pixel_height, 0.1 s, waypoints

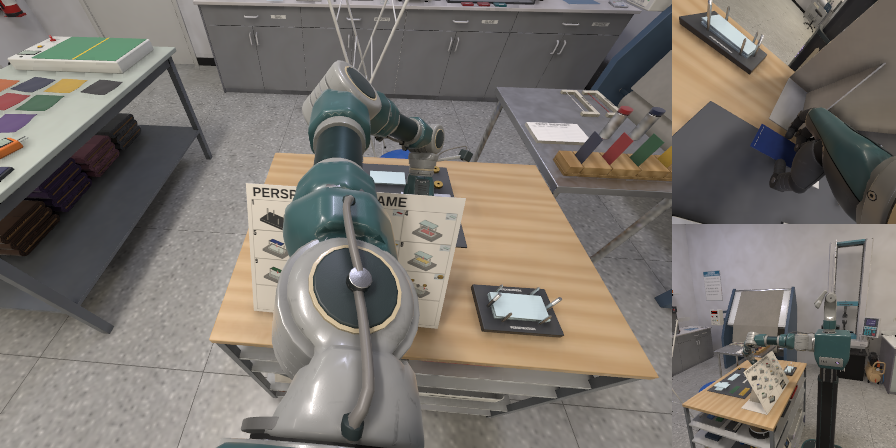R 221 591 489, 0 100 -2, -12 -2 -99, 22, tips 17 21 107, 17 71 108, 7 44 65, -10 42 57, -22 41 53. Base. Head -86 50. Camera 640, 0 77 64, 100 0 0

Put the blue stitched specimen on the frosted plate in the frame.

R419219063500498499485t500503499i501495498m500500500r500500500l500500500 B500500500 E501500
